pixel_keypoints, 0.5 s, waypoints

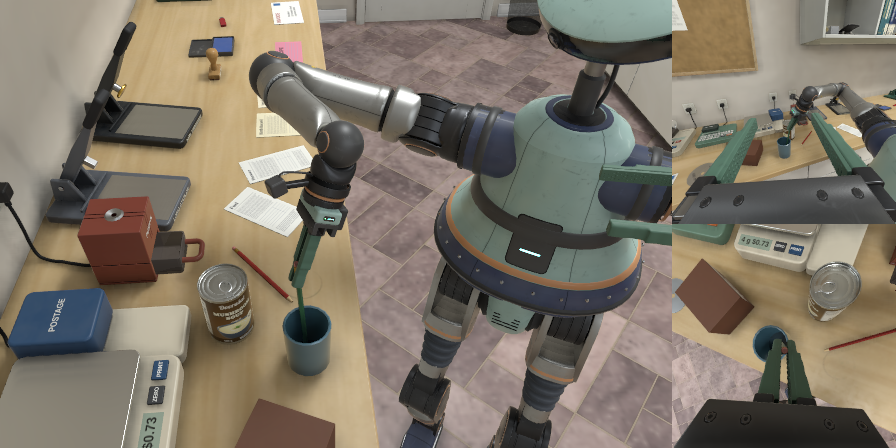R -62 84 892, -30 87 39, -34 -48 81, 7. L 314 -27 630, -97 -11 21, 22 -71 67, 80. Camera 847, 0 -72 -69

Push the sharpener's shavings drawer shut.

R482480499465592488456563512 L878480501
